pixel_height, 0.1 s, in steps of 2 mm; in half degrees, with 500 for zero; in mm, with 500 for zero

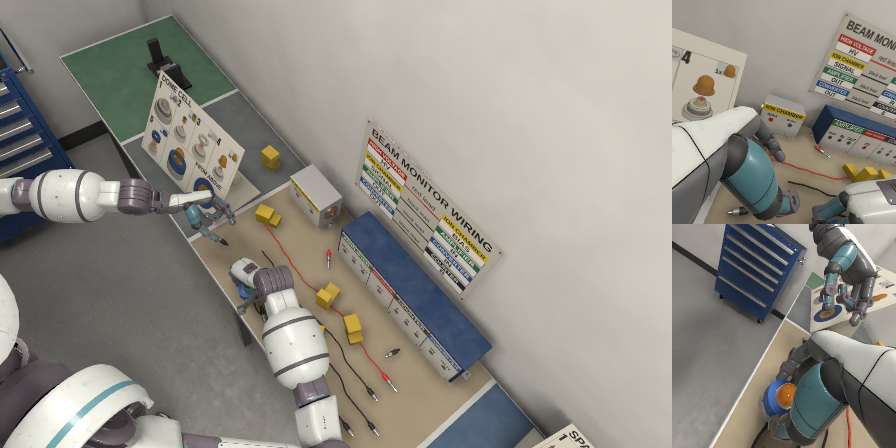R -151 1373 560, 0 100 -1, -61 1 79, 47, tips 21 23 153, 35 90 155, 9 90 154. L -229 1264 701, 63 63 -46, -59 0 -81, 29, tips 21 -24 153, 22 -92 155, 9 -54 92. Camera 2293, 7 86 50, 100 -8 0

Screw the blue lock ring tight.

R247288457501542500485t503526495i498487498m500488497 L222227514500500500501t500500500i500499500m500500500
